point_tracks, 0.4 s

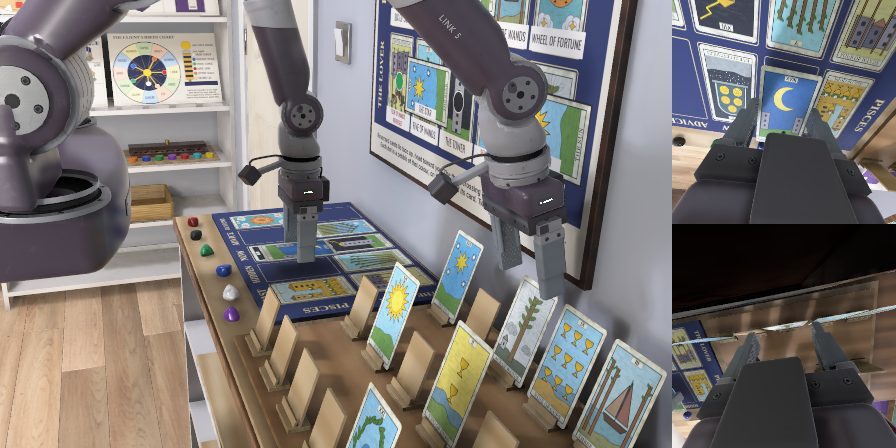R 228 56 813, 21 89 41, 32 33 -89, 76. L -61 36 1147, -3 94 34, 33 33 -89, 70. Base. Camera 481, 2 -94 -34
0: (518.4, 176.8, 0.764)
1: (506.8, 255.3, 0.856)
2: (553.5, 287.2, 0.771)
10: (299.0, 174.9, 1.106)
11: (306.0, 254.8, 1.107)
12: (290.8, 235.4, 1.187)
base: (0.000, 0.000, 0.000)

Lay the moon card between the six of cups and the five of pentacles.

0: (519.6, 186.3, 0.769)
1: (508.0, 263.3, 0.860)
2: (554.5, 295.9, 0.776)
10: (300.1, 189.5, 1.115)
11: (306.9, 268.5, 1.117)
12: (292.1, 248.7, 1.195)
